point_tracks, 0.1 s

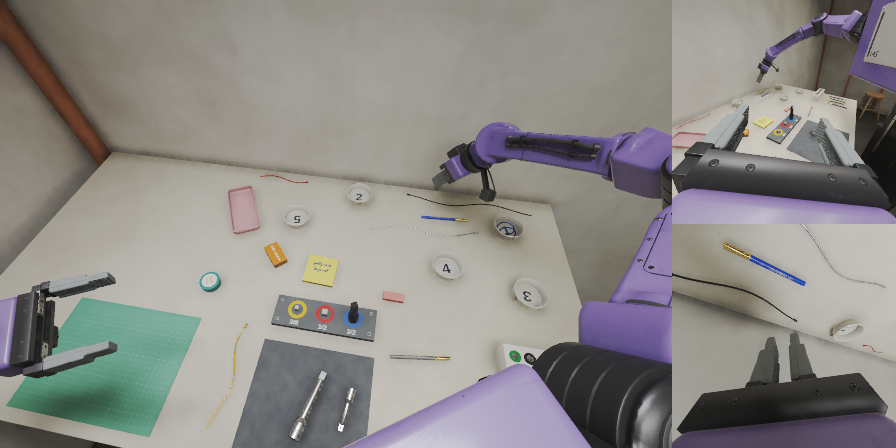R 277 -117 845, -25 22 94, -86 39 -32, 19. L -336 128 467, 93 -22 28, 33 83 -45, 94. Base. Camera 711, 0 -61 -79
0: (470.2, 159.8, 0.731)
1: (446.3, 175.8, 0.851)
2: (435.1, 180.9, 0.839)
10: (0.9, 338.3, 0.433)
11: (102.7, 351.2, 0.441)
12: (102.2, 276.0, 0.493)
base: (0.000, 0.000, 0.000)

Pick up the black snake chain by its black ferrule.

0: (452.8, 165.4, 0.776)
1: (428.7, 179.4, 0.894)
2: (419.4, 185.9, 0.878)
10: (1.1, 338.1, 0.433)
11: (102.8, 351.1, 0.441)
12: (102.3, 275.9, 0.493)
